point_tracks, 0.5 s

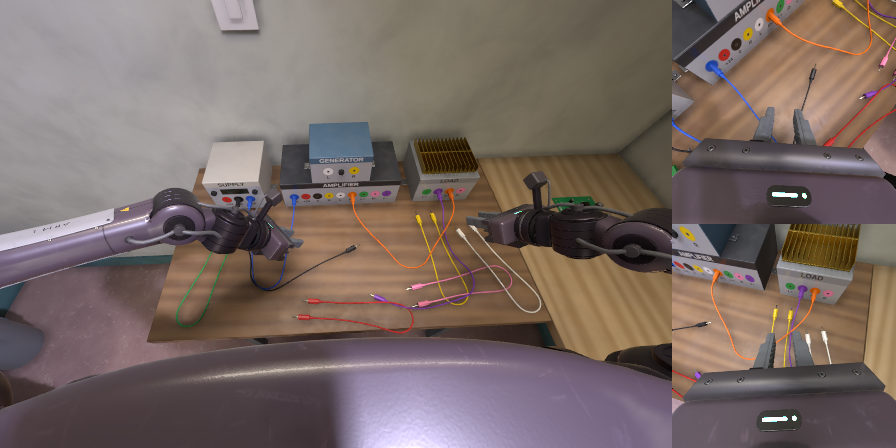R 333 -13 613, -24 -13 96, 93 -31 19, 24. L -105 35 642, 43 11 89, 66 64 -40, 27. Base. Camera 1476, 0 -53 -85
0: (525.2, 224.4, 0.498)
1: (469.1, 220.5, 0.609)
2: (484.6, 214.6, 0.617)
10: (258.5, 233.3, 0.534)
11: (298.2, 243.5, 0.632)
12: (286.9, 231.0, 0.651)
base: (0.000, 0.000, 0.000)

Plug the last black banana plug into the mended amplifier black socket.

0: (595.6, 239.6, 0.461)
1: (519.8, 231.2, 0.568)
2: (534.1, 223.3, 0.579)
10: (316.3, 226.7, 0.575)
11: (344.4, 242.6, 0.669)
12: (334.5, 229.4, 0.690)
